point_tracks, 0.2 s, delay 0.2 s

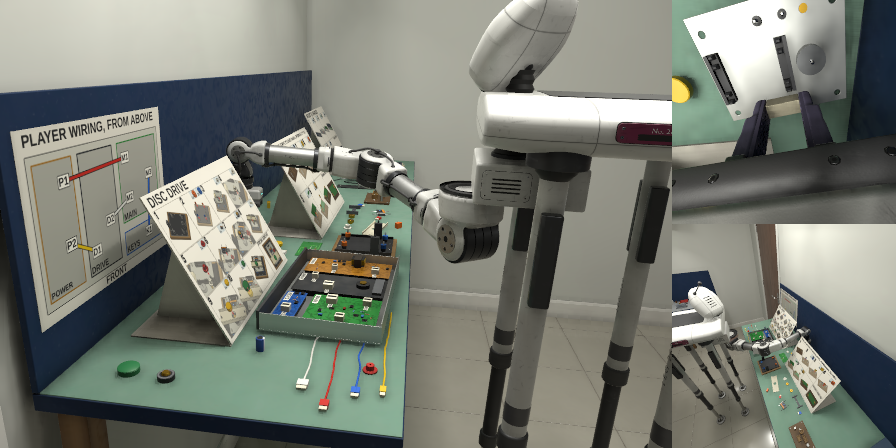R -262 17 1468, -3 95 29, -100 -4 3, 31. Base. Camera 1312, 2 -95 -30
0: (240.0, 187.1, 1.432)
1: (250.1, 229.4, 1.467)
2: (231.8, 228.6, 1.469)
base: (0.000, 0.000, 0.000)

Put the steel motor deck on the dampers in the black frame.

0: (243.0, 166.3, 1.412)
1: (247.5, 209.6, 1.446)
2: (240.5, 209.0, 1.450)
